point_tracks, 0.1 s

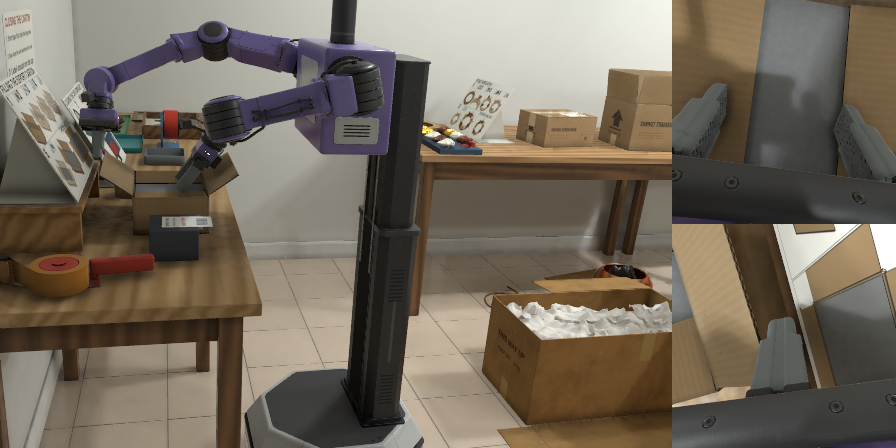R -641 -186 1816, 1 98 -18, -99 -2 -14, 0. L -407 -113 1788, -63 77 9, -23 -30 93, 94. Base. Camera 589, 6 -95 -31
0: (98.9, 111.2, 1.838)
1: (100.2, 153.9, 1.818)
2: (92.5, 153.7, 1.815)
10: (208.8, 144.8, 1.777)
11: (180.6, 175.2, 1.841)
12: (181.2, 185.6, 1.735)
base: (0.000, 0.000, 0.000)

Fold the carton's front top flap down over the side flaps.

0: (105.7, 108.1, 1.851)
1: (107.7, 149.8, 1.826)
2: (99.9, 149.7, 1.823)
10: (208.2, 147.2, 1.777)
11: (180.6, 177.3, 1.843)
12: (181.3, 188.6, 1.738)
